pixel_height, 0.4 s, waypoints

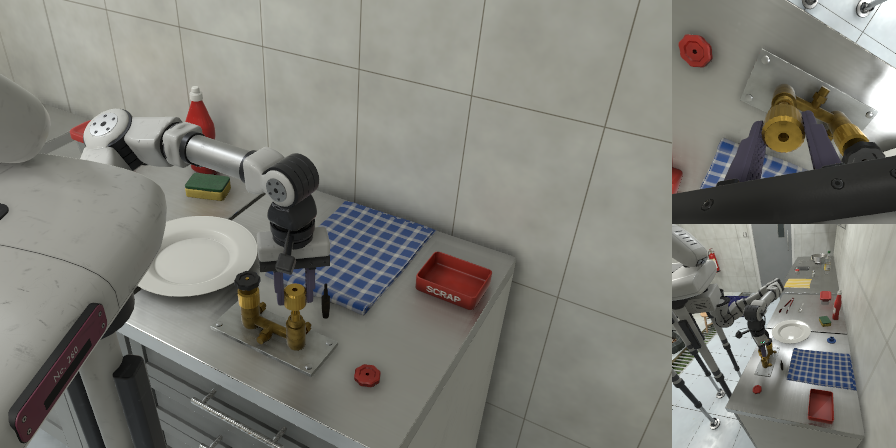R -61 718 816, 0 100 0, -99 0 -16, 37. Base. Camera 841, 1 57 82, 100 -1 0

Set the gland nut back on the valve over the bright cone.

R294306096500499500490 B500500500
